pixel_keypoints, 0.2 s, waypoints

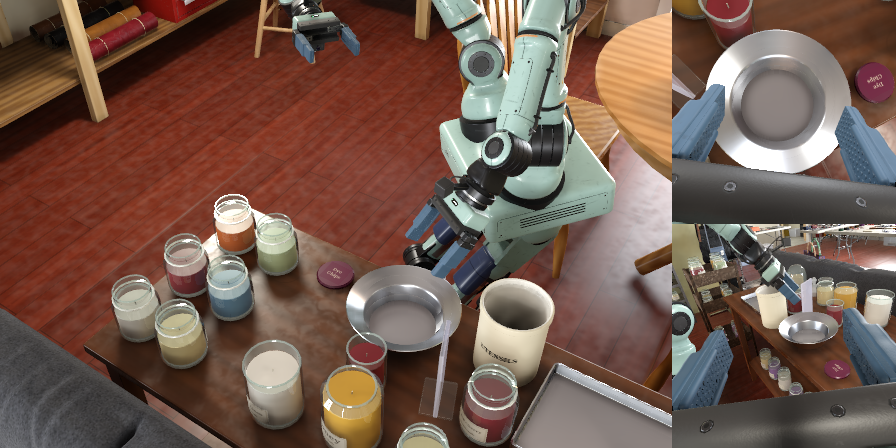R -7 -368 1530, 39 66 -65, -92 22 -33, 94. L 164 50 1291, -55 75 37, -36 -61 71, 94. Camera 1090, -3 -75 -66

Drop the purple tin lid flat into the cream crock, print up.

R475201500 L599450532546498526575555529
